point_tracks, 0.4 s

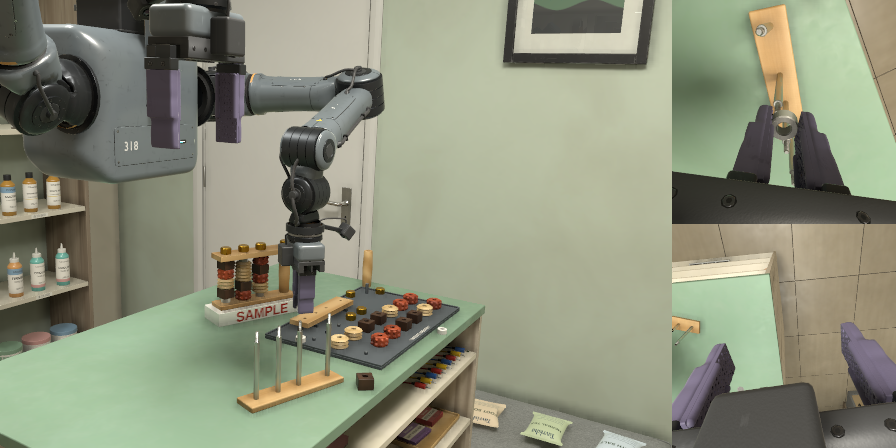R -141 -93 669, -4 98 20, -43 17 -89, 94. L -61 148 1195, -4 98 20, 33 20 -92, 22. Base. Camera 563, 4 -98 -20
0: (197.8, 11.2, 0.645)
1: (229.9, 130.4, 0.719)
2: (161.3, 135.1, 0.618)
10: (303.8, 239.7, 1.171)
11: (305.3, 306.6, 1.176)
12: (299.0, 299.5, 1.214)
base: (0.000, 0.000, 0.000)

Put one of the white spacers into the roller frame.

0: (197.6, 10.1, 0.644)
1: (229.9, 129.5, 0.719)
2: (161.3, 134.1, 0.618)
10: (266.1, 244.0, 1.123)
11: (267.5, 311.5, 1.139)
12: (262.0, 308.2, 1.155)
